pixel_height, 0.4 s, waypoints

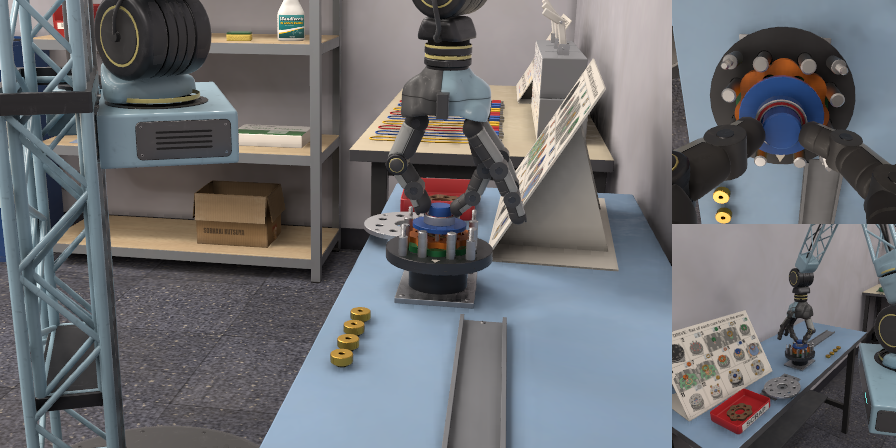R 142 296 1119, 0 100 4, 98 1 -19, 24, tips 0 -26 175, 30 95 176, 0 21 178, -30 99 175. Camera 426, 0 28 96, 100 0 0

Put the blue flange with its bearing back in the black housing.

R441205120500500500485t500512496i500500500m500481493r500500500
